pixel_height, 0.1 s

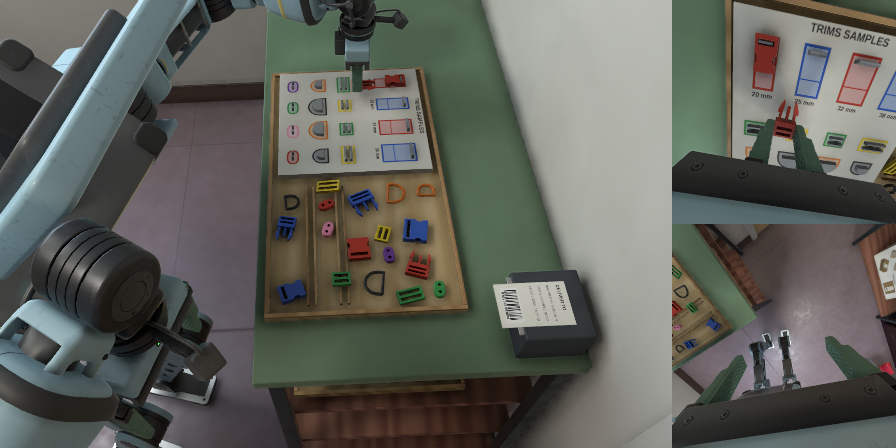R -191 596 225, 0 100 0, -27 0 -96, 110. L 28 836 950, 0 100 0, -2 0 -100, 27. Base. Camera 907, -2 82 57, 100 2 0

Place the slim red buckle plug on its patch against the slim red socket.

L361071066500496500473 B500500500
